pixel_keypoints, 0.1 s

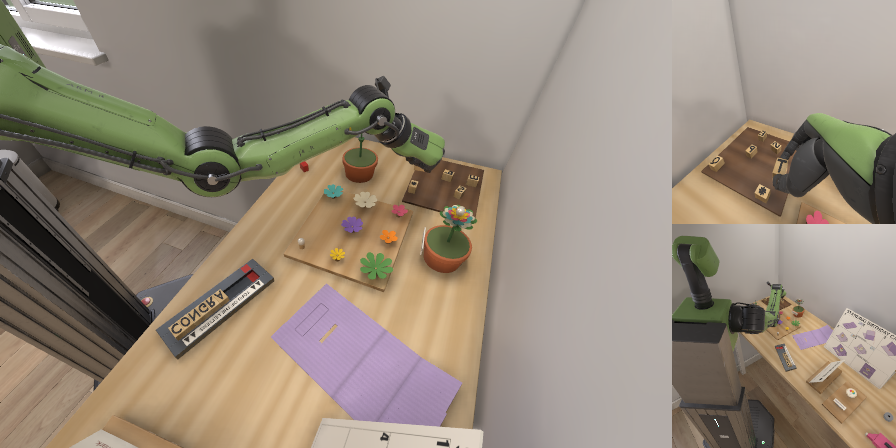R 194 -143 720, 15 24 96, 96 21 -21, 11, tips 14 29 124, 15 66 125, 7 44 64, -10 42 57. Base. Camera 565, -1 -67 -74

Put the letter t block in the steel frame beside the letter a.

R590363500579403499587406502t502507499i502493498m500500500r500500500 B444501489
